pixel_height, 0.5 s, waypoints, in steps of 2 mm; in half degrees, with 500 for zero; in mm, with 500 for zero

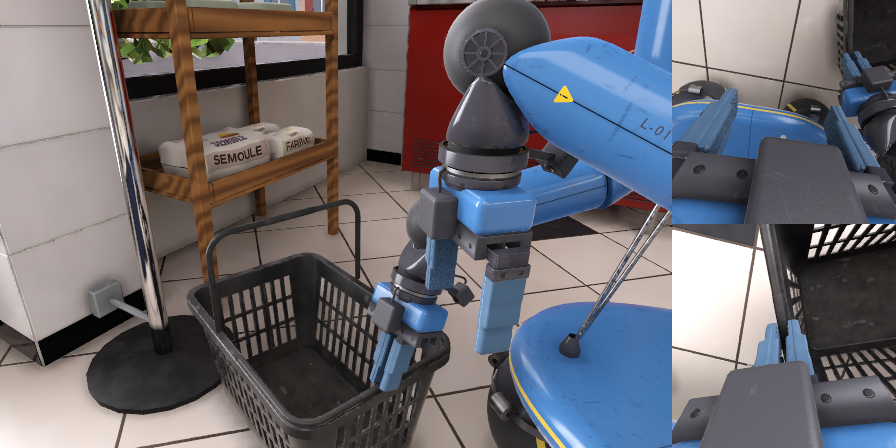R 66 444 498, -27 94 -20, -59 0 81, 10. L 119 240 366, 0 100 0, -22 0 98, 94. Camera 691, 0 40 92, 100 1 0

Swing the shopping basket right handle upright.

R385363135500500500499 L463303226
